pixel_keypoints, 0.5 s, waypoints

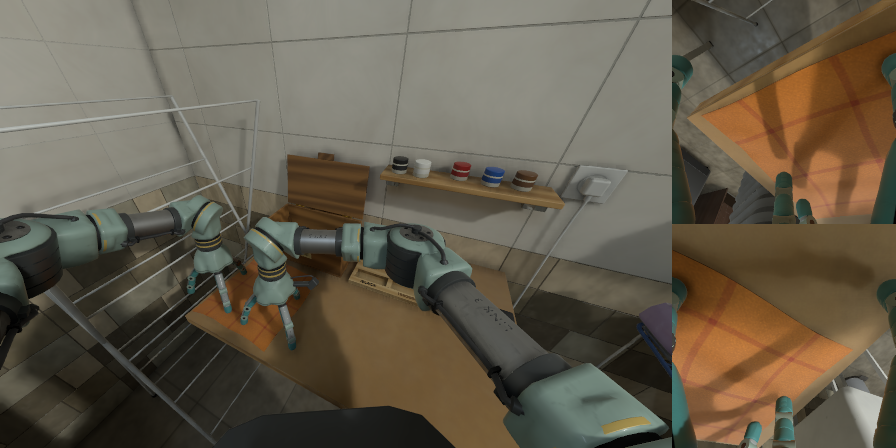R -147 240 569, -5 88 48, -42 41 -81, 142, tips 0 -85 145, 71 41 146, -71 41 146. L -331 187 647, -5 88 47, 42 -41 81, 142, tips 0 85 145, 71 -41 146, -71 -41 147. Base. Head -3 33. Camera 534, 0 -83 -55

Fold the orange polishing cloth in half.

R436590496457613490418683497t500507503i500500500m500500500 L376548497404576491359627499t500491503i500500500m500500500 B500500500
